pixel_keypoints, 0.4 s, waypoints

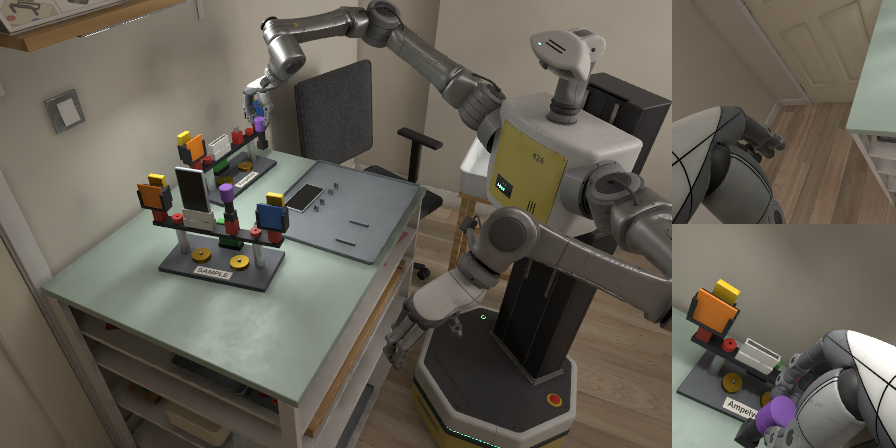R -219 -298 1389, 0 79 62, -80 -37 47, 23, tips 15 30 134, 26 70 135, 7 70 135, -11 47 60. L 146 191 800, 0 79 61, 93 -23 30, 104, tips 9 10 133, 25 -112 135, 6 -113 135, -11 -113 131. Base. Camera 872, 0 -79 -61

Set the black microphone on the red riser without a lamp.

R398258551407318553399315545t502525491i498488496m500486495r500499500 L595593500 B500500500
